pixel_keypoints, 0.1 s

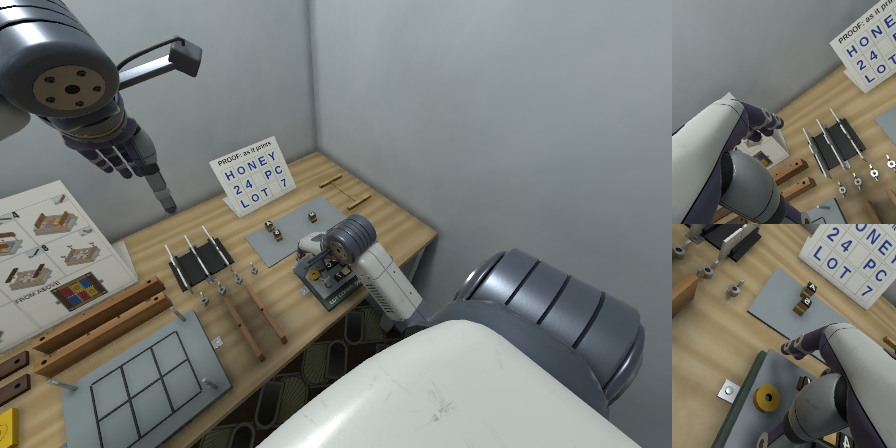R -58 114 662, -4 71 70, -65 -55 52, 96, tips 15 -12 122, 24 102 126, 6 106 125, -10 40 66, -21 39 60. L -270 -60 388, 0 68 74, 65 56 -51, 96, tips 15 12 123, 21 -106 124, 4 -106 125, -13 -107 122, -28 -104 102. Camera 1490, 0 -68 -74

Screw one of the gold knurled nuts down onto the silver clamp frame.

R478515506491582513469545498t500516502i500491500m500487500r500500499l500500499 L268318500
